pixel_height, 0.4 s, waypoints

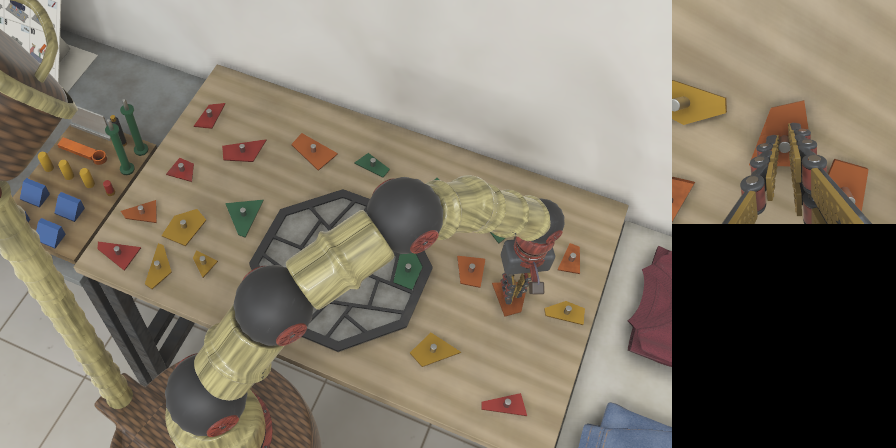R 365 1517 778, 0 100 0, -99 0 -10, 11. Base. Camera 1550, -1 85 53, 100 1 0

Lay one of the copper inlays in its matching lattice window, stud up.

R493275072500486500489 B500500500
